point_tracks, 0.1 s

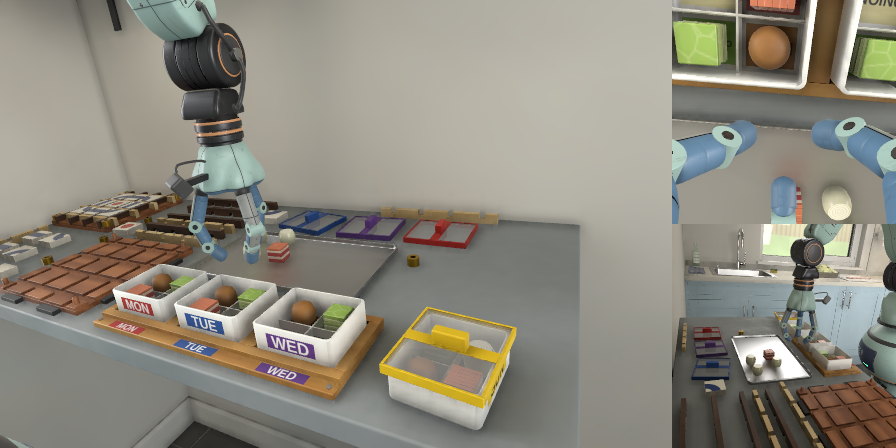R -134 34 598, 10 94 33, -59 -21 78, 41, tips 0 -29 147, 25 15 147, -25 14 147. Base. Camera 1146, -11 -93 -34
0: (225.0, 163.5, 0.558)
1: (250.4, 252.5, 0.574)
2: (232.1, 241.5, 0.622)
3: (0.000, -0.029, 0.147)
4: (0.025, 0.015, 0.147)
5: (-0.025, 0.014, 0.147)
base: (0.000, 0.000, 0.000)

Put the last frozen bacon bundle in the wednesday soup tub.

0: (233.2, 161.5, 0.574)
1: (251.9, 250.0, 0.585)
2: (245.3, 236.6, 0.640)
5: (-0.025, 0.014, 0.146)
